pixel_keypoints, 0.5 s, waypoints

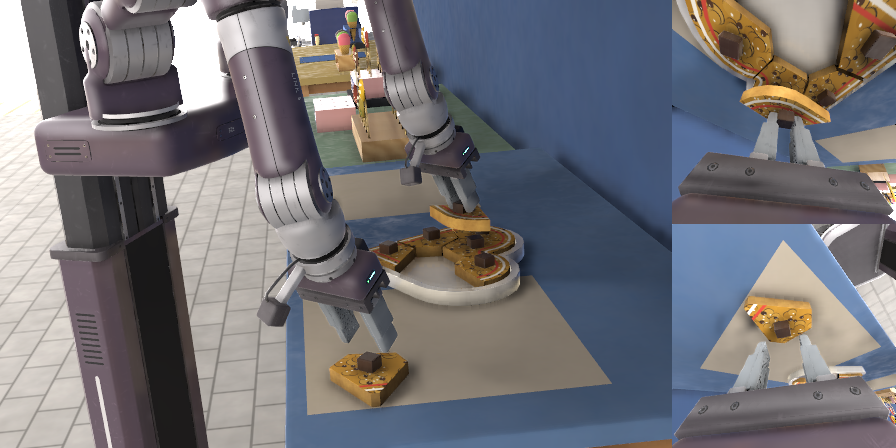R 36 126 1012, 35 71 62, -80 -12 59, 44. L 196 -38 1351, 41 70 59, -71 -17 69, 21. Base. Camera 498, -9 -95 -31

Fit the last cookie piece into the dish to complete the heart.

R490571495549684495505668495 L585429416595514425618518431 B500500500
